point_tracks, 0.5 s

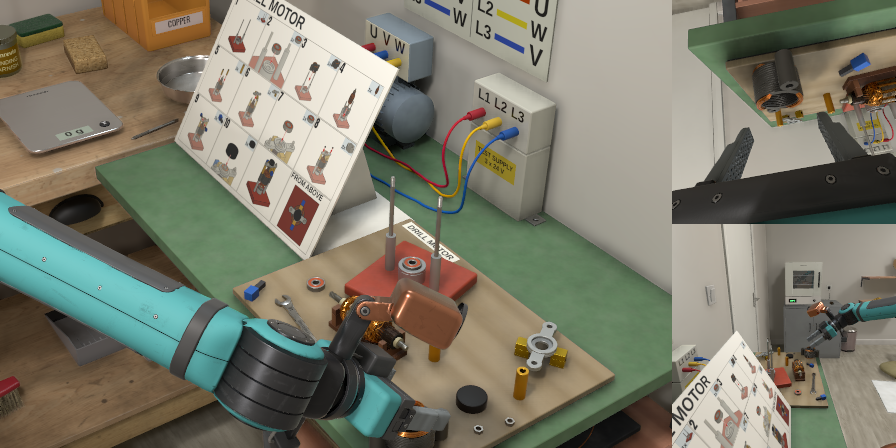R 80 187 1081, 62 22 75, -62 -44 65, 77. Camera 853, 0 -83 -56
0: (339.9, 384.9, 0.991)
1: (440.0, 421.5, 1.050)
2: (379.6, 371.9, 1.113)

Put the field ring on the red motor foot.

0: (339.2, 411.2, 1.012)
1: (437.3, 445.6, 1.071)
2: (378.2, 395.6, 1.134)
